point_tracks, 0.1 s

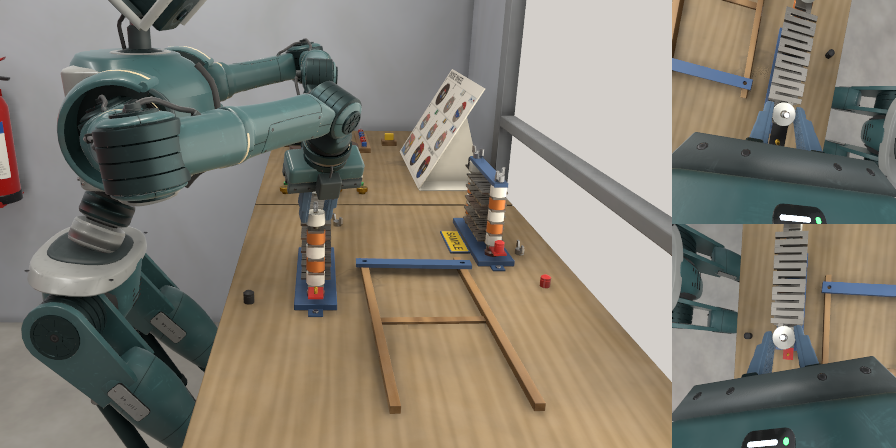R -32 -19 1038, -13 65 75, 96 -10 26, 28. L -36 -79 1211, -1 98 -18, -100 -2 -3, 29. Base. Camera 490, 1 -94 -34
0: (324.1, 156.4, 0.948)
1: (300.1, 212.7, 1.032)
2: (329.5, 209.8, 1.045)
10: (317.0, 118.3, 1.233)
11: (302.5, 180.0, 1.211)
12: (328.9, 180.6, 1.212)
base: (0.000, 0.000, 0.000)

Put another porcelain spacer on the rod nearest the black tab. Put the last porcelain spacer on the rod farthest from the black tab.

0: (325.3, 160.4, 0.951)
1: (308.7, 215.5, 1.038)
2: (321.1, 214.5, 1.043)
10: (315.7, 121.8, 1.235)
11: (309.7, 183.7, 1.213)
12: (320.7, 183.8, 1.213)
